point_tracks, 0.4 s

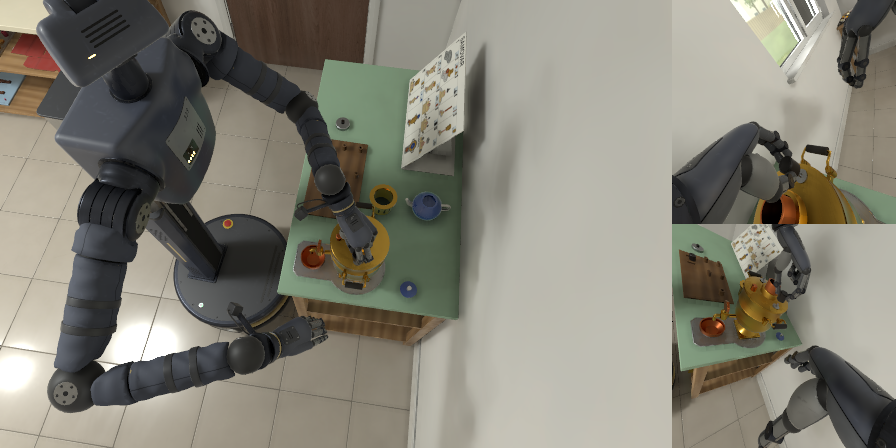R -97 272 1021, -1 40 92, 85 -48 22, 96, tips 15 -12 123, 21 106 124, 4 106 125, -13 107 122, -28 104 102. L 54 77 1094, 10 55 83, -58 -65 50, 19, tips 16 -31 124, 23 -66 125, 6 -66 124, -10 -43 56, -22 -42 51. Base. Camera 1313, 1 -40 -92
0: (291.2, 325.7, 0.911)
1: (274.4, 347.2, 1.008)
2: (315.7, 321.9, 1.034)
3: (0.015, -0.012, 0.123)
4: (0.021, 0.106, 0.124)
5: (0.004, 0.106, 0.125)
6: (-0.013, 0.107, 0.122)
7: (-0.028, 0.104, 0.102)
10: (352.5, 227.9, 0.994)
11: (351.1, 247.5, 1.103)
12: (360.1, 257.7, 1.084)
13: (0.016, -0.031, 0.124)
14: (0.023, -0.066, 0.125)
15: (0.006, -0.066, 0.124)
16: (-0.010, -0.043, 0.056)
17: (-0.022, -0.042, 0.051)
base: (0.000, 0.000, 0.000)

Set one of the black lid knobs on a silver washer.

0: (290.9, 325.2, 0.911)
1: (274.1, 346.8, 1.008)
2: (315.5, 321.5, 1.033)
10: (353.6, 228.2, 0.997)
11: (354.2, 249.9, 1.102)
12: (359.7, 256.1, 1.090)
13: (0.018, -0.056, 0.115)
14: (0.022, -0.052, 0.121)
15: (0.006, -0.054, 0.119)
17: (-0.021, -0.041, 0.052)
